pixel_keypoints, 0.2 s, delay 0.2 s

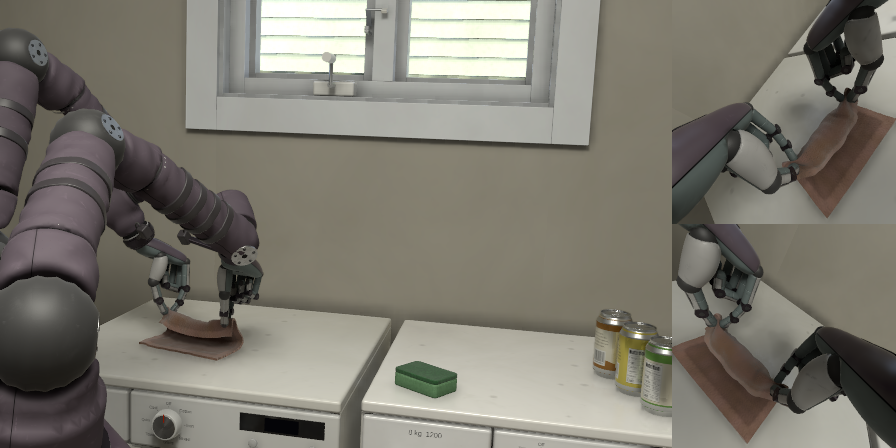R -215 186 1519, -14 98 15, 16 -13 98, 0, tips 15 31 140, 16 48 141, 7 38 66, -9 36 58, -23 35 52. L -339 171 1585, 3 100 6, -75 6 -65, 0, tips 16 -27 139, 20 -43 140, 7 -38 66, -9 -36 58, -23 -35 52. Camera 467, 4 -99 -14

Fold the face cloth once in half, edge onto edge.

R387576486378668484382662488t501518494i502484492m500500500r500500500l500500500 L321559487317648485329645488t500485496i498514493r500500500
